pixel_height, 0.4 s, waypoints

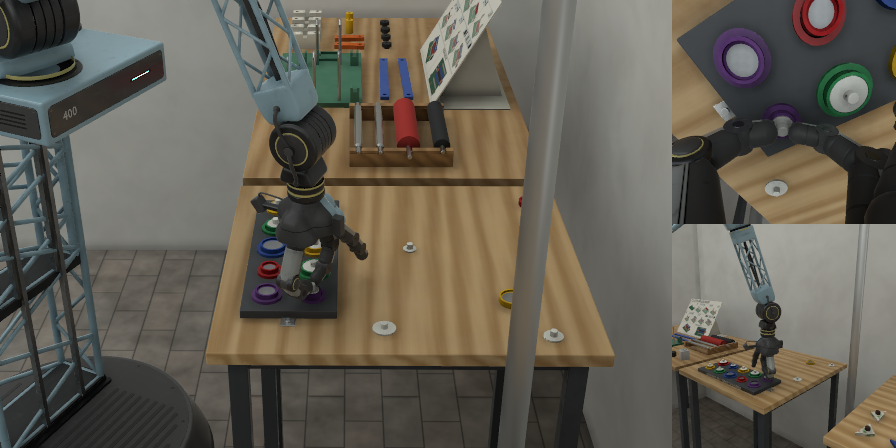R -43 897 1396, 3 100 6, 51 -6 85, 10, tips 0 -19 158, 30 115 164, 0 15 160, -30 116 164. Camera 934, 0 49 87, 100 0 0

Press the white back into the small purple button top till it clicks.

R308282046499501500510t500496500i500507495m500505500r500506495
